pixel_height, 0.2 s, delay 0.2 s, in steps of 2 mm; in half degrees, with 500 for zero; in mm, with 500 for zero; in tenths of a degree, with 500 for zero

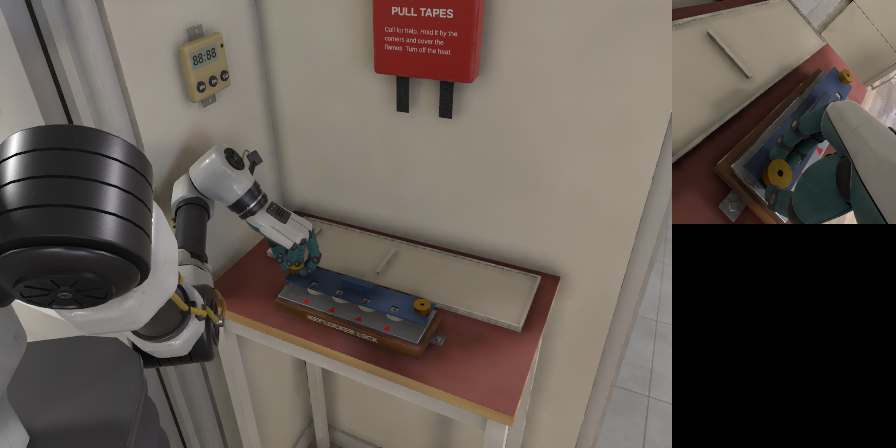R -111 593 784, 0 100 1, 97 0 -23, 19, tips 14 29 124, 24 64 125, 6 63 125, -10 43 56, -22 42 51. Base. Camera 1525, -4 54 84, 100 6 0

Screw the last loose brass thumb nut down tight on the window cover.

R295264466500500500485t505517495i499493498m500494497r500499500l500500500 B500500500
